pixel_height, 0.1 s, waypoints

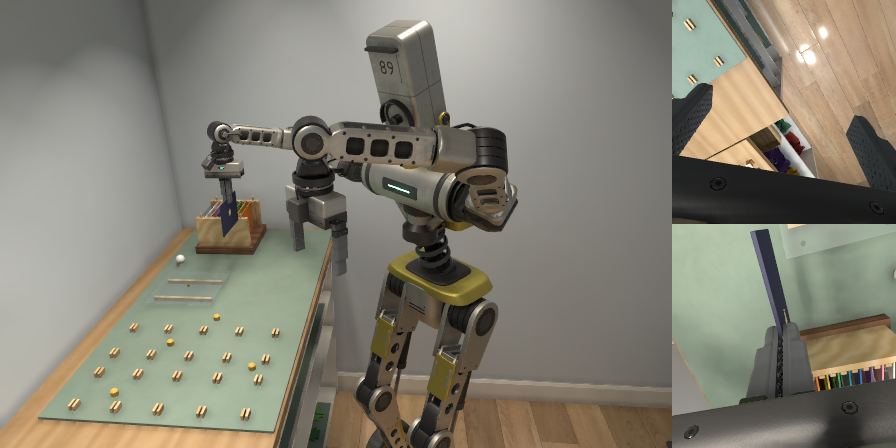R -362 596 1538, -1 100 -4, -99 0 12, 2. L -49 429 821, 0 100 0, 62 0 -78, 110. Base. Camera 860, -2 41 91, 100 4 0

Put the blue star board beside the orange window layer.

R235182282504500499498 L317254431 B499500500
